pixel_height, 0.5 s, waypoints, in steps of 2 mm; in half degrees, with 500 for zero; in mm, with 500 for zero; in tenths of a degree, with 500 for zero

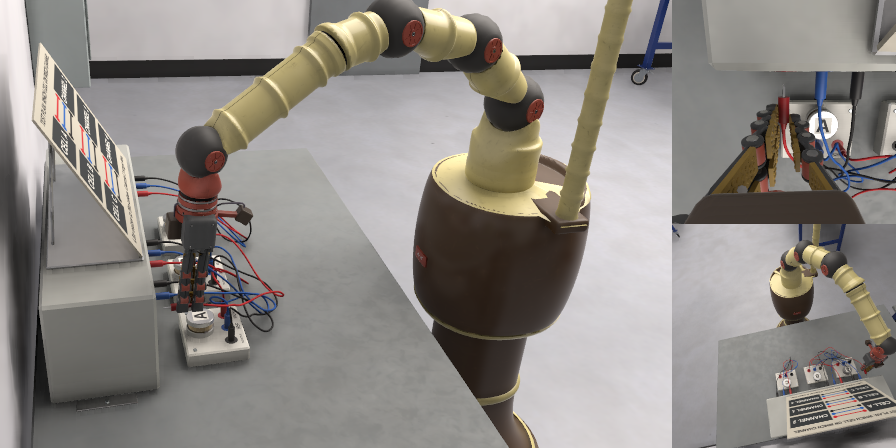R -197 764 1101, -8 100 -2, -34 -1 94, 11. Base. Camera 1736, 4 48 88, 100 -8 0

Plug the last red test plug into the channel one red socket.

R187298485500500500489 B500501500
